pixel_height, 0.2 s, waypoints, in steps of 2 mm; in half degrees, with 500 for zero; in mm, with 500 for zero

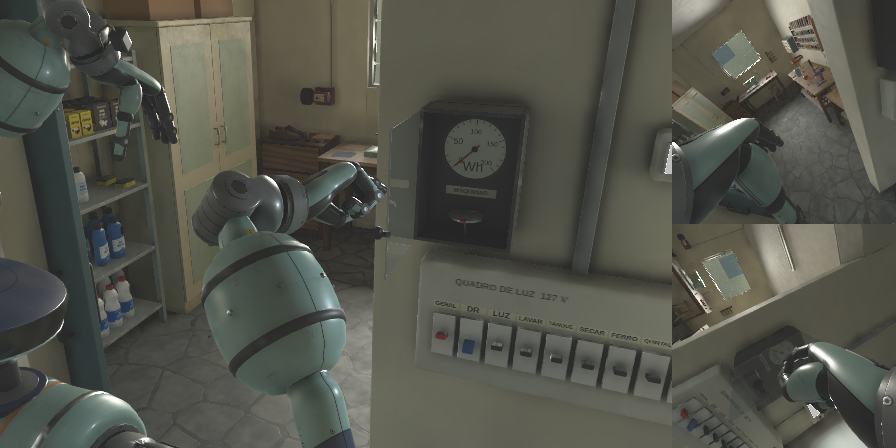R 49 272 692, 71 66 24, 32 -61 72, 0, tips 32 78 95, 28 110 121, 5 41 64, -10 38 59. L -287 206 860, 0 100 0, -37 0 -93, 96, tips 15 12 123, 21 -106 124, 4 -106 125, -13 -107 122. Camera 1860, 0 36 93, 100 0 0

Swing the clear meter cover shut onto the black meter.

R395230792507497499500t500500500i500500500m500500500r500500500 L145143827500500500500
